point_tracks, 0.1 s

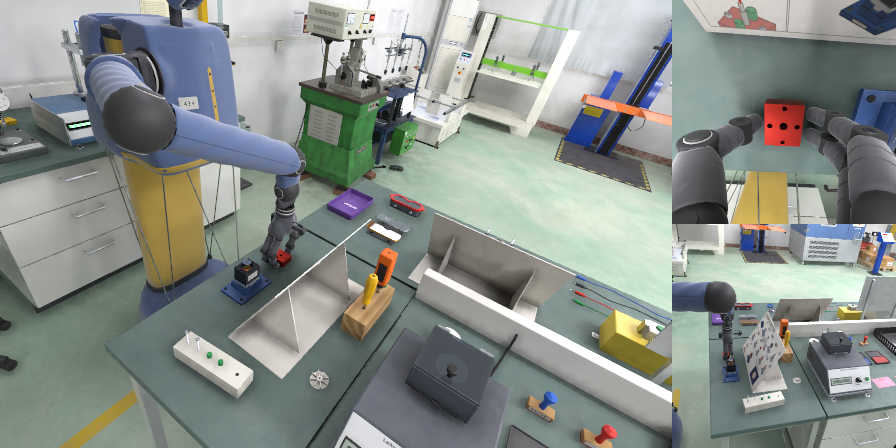R -191 108 1208, -16 81 57, -55 40 -73, 56, tips 0 -40 177, 15 38 178, -15 39 178. Base. Camera 826, 15 -81 -57
0: (282.3, 226.6, 1.140)
1: (286.9, 249.4, 1.236)
2: (272.1, 259.8, 1.181)
3: (0.000, -0.040, 0.177)
4: (0.015, 0.038, 0.178)
5: (-0.015, 0.039, 0.178)
base: (0.000, 0.000, 0.000)

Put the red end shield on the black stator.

0: (282.8, 226.9, 1.140)
1: (286.6, 250.2, 1.233)
2: (273.3, 259.5, 1.183)
3: (0.000, -0.036, 0.177)
4: (0.015, 0.034, 0.178)
5: (-0.015, 0.034, 0.178)
